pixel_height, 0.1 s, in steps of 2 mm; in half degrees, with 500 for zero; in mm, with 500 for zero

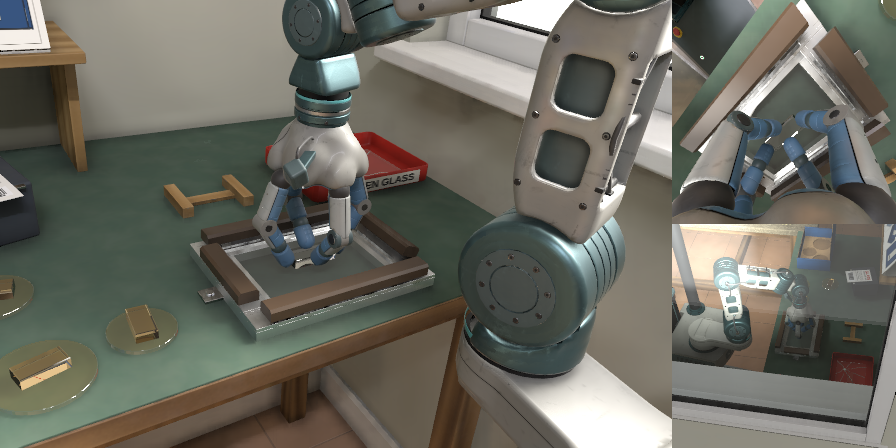R 1 368 625, 0 100 1, -54 -1 84, 11, tips 0 -17 155, 34 0 158, 0 12 150, -34 0 158. Camera 1203, 4 47 88, 100 -8 0

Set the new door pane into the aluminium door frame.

R309246417499500500489t500506498i462500479m500489495r538500480
